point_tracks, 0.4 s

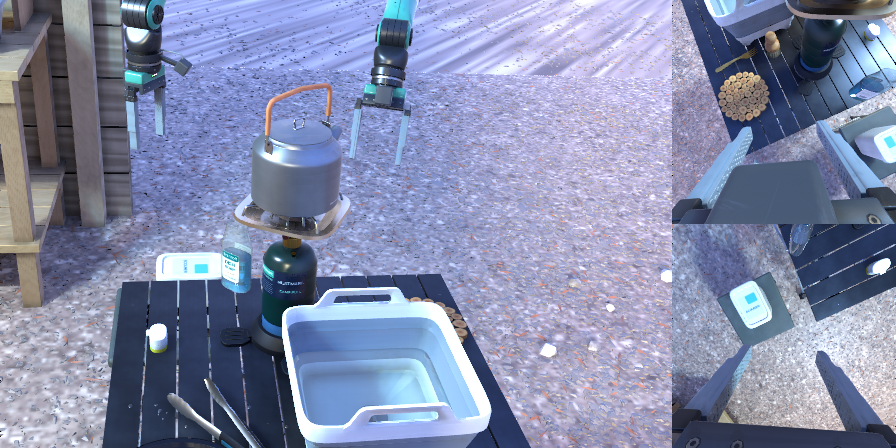R -374 -176 1533, -7 88 46, -35 41 -84, 80. L 79 -135 1529, -15 99 1, -98 -15 11, 80. Base. Camera 902, 8 -87 -48
0: (144.3, 76.0, 1.478)
1: (160.7, 126.8, 1.575)
2: (132.9, 142.8, 1.491)
10: (383.8, 95.5, 1.528)
11: (349.9, 151.7, 1.535)
12: (399.6, 158.8, 1.524)
base: (0.000, 0.000, 0.000)

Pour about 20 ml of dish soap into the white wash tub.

0: (144.6, 76.1, 1.478)
1: (160.8, 126.8, 1.576)
2: (133.1, 142.8, 1.492)
10: (384.0, 95.5, 1.529)
11: (350.0, 151.6, 1.535)
12: (399.7, 158.8, 1.524)
base: (-0.009, -0.007, -0.241)
